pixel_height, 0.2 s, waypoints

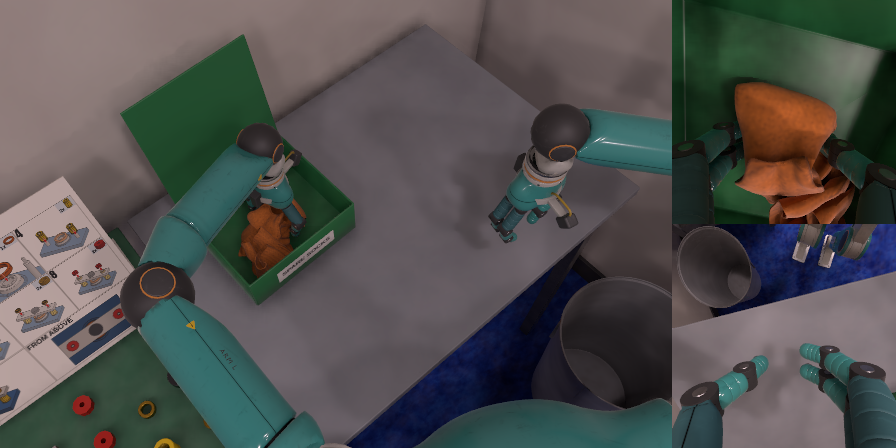R 243 891 497, -2 100 0, -88 -2 -47, 30, tips 0 -24 146, 12 23 147, -12 23 147. L -173 1020 595, -2 100 2, 78 3 -63, 64, tips 0 44 146, 12 -37 147, -12 -37 147. Base. Camera 1042, -5 87 49, 100 6 0

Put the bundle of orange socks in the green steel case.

R520222151500500500499t500500500i500501500m500500500 L277217022500500500491t500495500i500505500m500505500
